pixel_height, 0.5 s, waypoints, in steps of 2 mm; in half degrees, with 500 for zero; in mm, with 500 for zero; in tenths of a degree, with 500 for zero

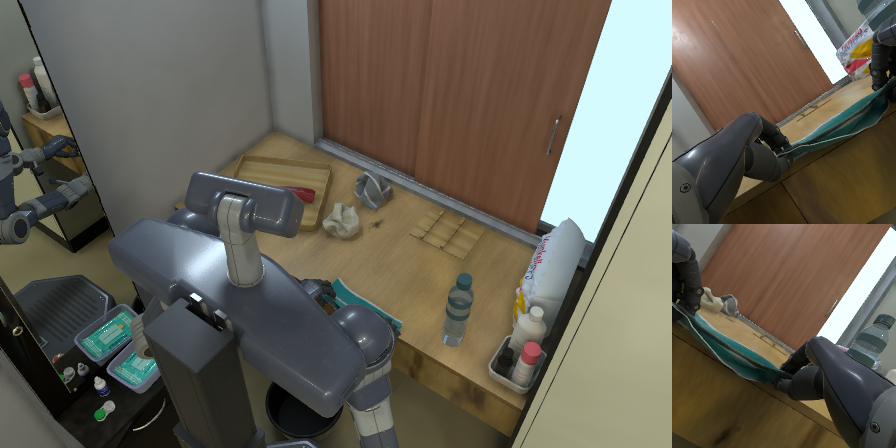R 112 1417 963, 29 71 64, 36 -71 61, 0, tips 15 39 126, 19 56 127, 5 54 126, -13 48 122, -28 49 109. L -39 1415 1075, 55 71 44, -48 70 -52, 0, tips 16 -42 122, 21 -57 125, 4 -56 125, -13 -52 121, -28 -54 109. Base. Camera 2235, -1 72 70, 100 1 0

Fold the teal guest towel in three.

R387313435500500500499t504530486i501481493m500490495r500499500l500500500 L332281436500500500500t500496499i500505498m500502499r500500500l500499500 B500500500
